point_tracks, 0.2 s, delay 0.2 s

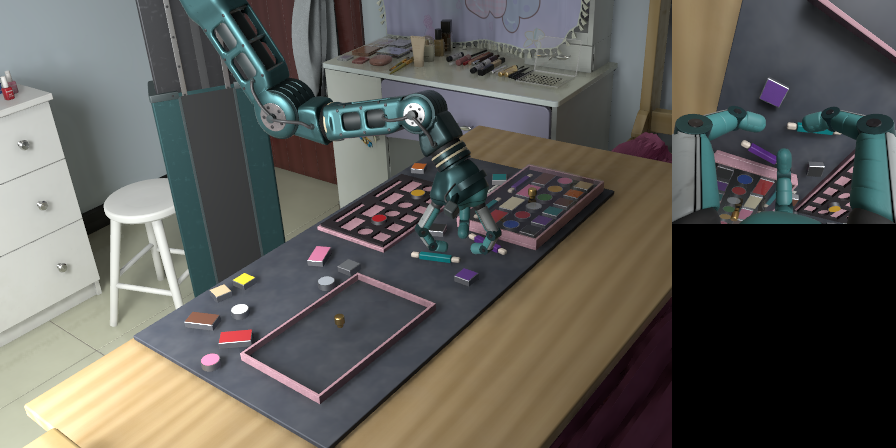R 213 40 1310, 10 88 47, -70 -28 66, 46, tips 0 -31 136, 27 16 137, -27 16 136. Base. Camera 730, -10 -88 -47
0: (458.3, 183.0, 1.254)
1: (475.6, 252.2, 1.289)
2: (444.5, 240.6, 1.332)
3: (0.000, -0.031, 0.136)
4: (0.027, 0.016, 0.137)
5: (-0.027, 0.016, 0.136)
base: (0.000, 0.000, 0.000)

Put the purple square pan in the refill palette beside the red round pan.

0: (466.1, 200.8, 1.226)
1: (484.3, 270.4, 1.262)
2: (451.1, 259.1, 1.304)
3: (0.000, -0.031, 0.137)
4: (0.027, 0.015, 0.137)
